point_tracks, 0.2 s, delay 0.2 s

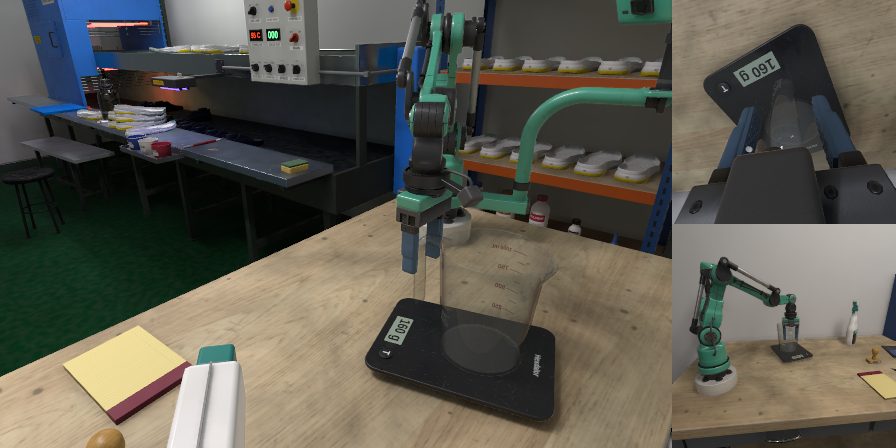R 115 43 578, 3 92 40, 68 -31 67, 46. Camera 396, -3 -92 -40
0: (425.8, 168.0, 0.530)
1: (406.8, 264.1, 0.556)
2: (433.6, 246.4, 0.600)

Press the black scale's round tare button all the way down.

0: (426.2, 131.4, 0.508)
1: (406.6, 233.3, 0.534)
2: (434.4, 217.2, 0.578)
